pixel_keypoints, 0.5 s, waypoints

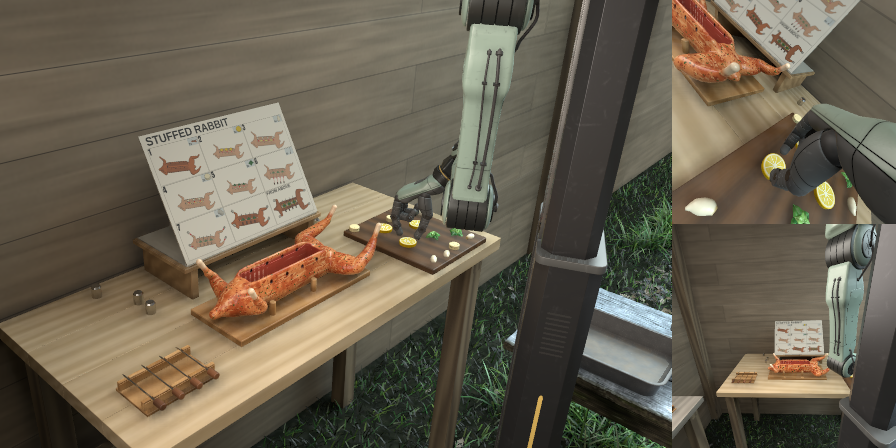R 193 19 1776, -8 92 38, -93 -20 31, 15, tips 20 32 149, 20 80 150, 8 52 90, -13 48 80. Base. Camera 839, 4 -90 -44

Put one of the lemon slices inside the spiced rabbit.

R576452502578517502563512503t500500500i500500500m500500500r500500500 B500500500
